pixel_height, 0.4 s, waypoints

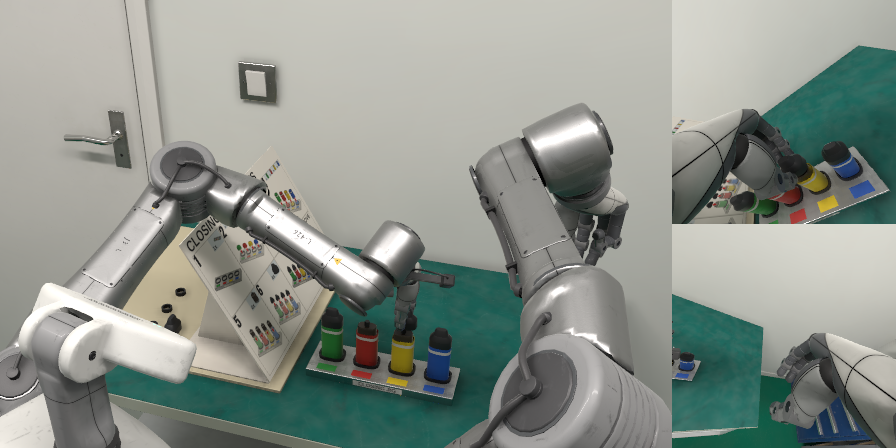R 308 548 842, 0 100 0, 68 0 74, 39, tips 14 23 134, 25 78 135, 6 78 135, -11 43 72. L 117 821 1094, -3 100 4, -20 3 -98, 20, tips 15 -30 134, 26 -65 136, 7 -66 136, -11 -47 60. Base. Camera 959, 0 50 86, 100 0 0

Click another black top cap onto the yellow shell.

R574262411500500500501t500500500i500500500m500500500r500500500 L400316132505488503484t502474492i497518493m500508497r500500500 B500500500
